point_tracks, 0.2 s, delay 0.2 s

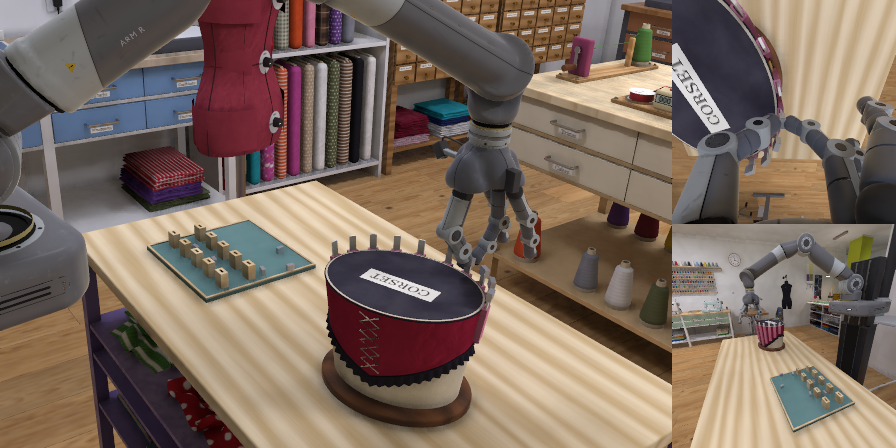R 208 42 1159, -5 91 41, 83 -19 52, 2, tips 0 -16 175, 30 95 176, 0 9 177, -30 94 176. Base. Camera 1520, 4 -91 -42
0: (482.1, 177.1, 1.109)
1: (466.4, 252.4, 1.153)
2: (476.9, 249.5, 1.164)
3: (0.000, -0.016, 0.175)
4: (0.030, 0.095, 0.176)
5: (0.000, 0.009, 0.177)
6: (-0.030, 0.094, 0.176)
base: (0.000, 0.000, 0.000)

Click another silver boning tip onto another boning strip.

0: (482.5, 174.3, 1.108)
1: (465.6, 250.2, 1.150)
2: (478.3, 246.7, 1.164)
3: (0.000, -0.019, 0.175)
5: (0.000, 0.012, 0.178)
6: (-0.030, 0.095, 0.176)
